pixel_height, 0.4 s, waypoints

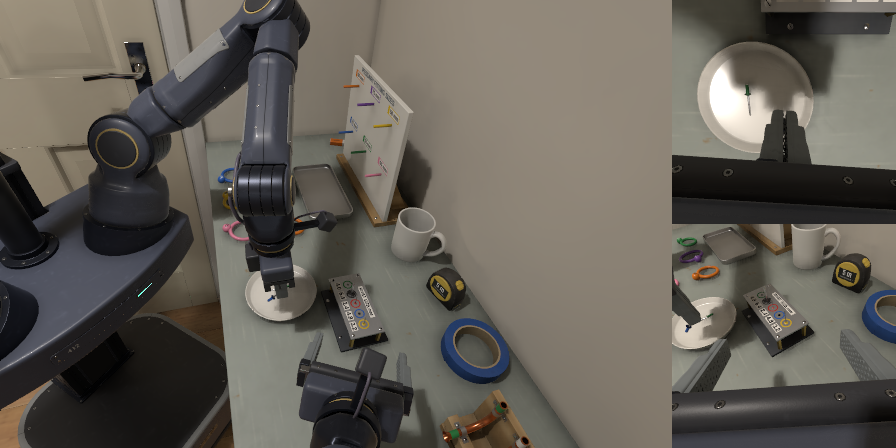R 76 476 254, 19 47 86, 98 0 -22, 110. L -49 532 398, 9 100 2, 21 0 -98, 1. Camera 591, 6 67 74, 100 -9 0

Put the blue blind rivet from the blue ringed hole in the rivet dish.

R358352115 L281291052500500501499
